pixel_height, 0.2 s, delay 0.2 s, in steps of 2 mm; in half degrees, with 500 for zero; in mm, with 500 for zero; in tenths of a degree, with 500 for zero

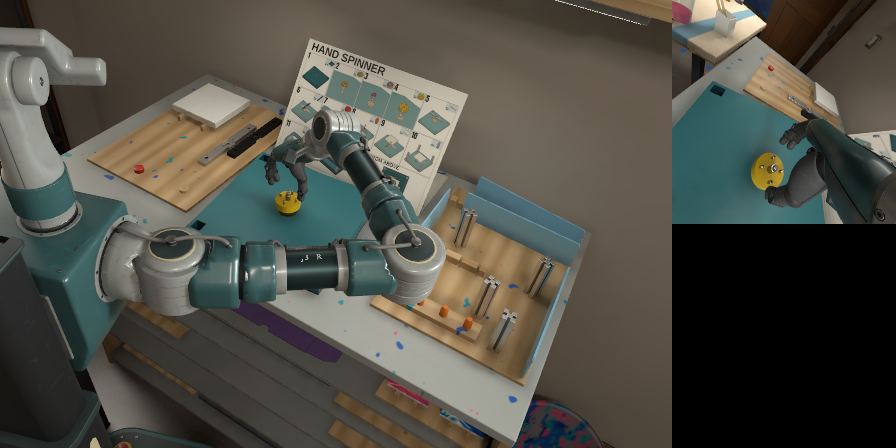R -38 758 913, 0 100 1, -75 0 66, 65, tips 15 7 124, 24 87 126, 6 87 126, -10 41 66, -22 39 59. Base. Camera 1708, 6 68 73, 100 -9 0

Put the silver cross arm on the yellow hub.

R263159487500495500500t500500500i500500500m500500500r500500500l501500500 B500500500
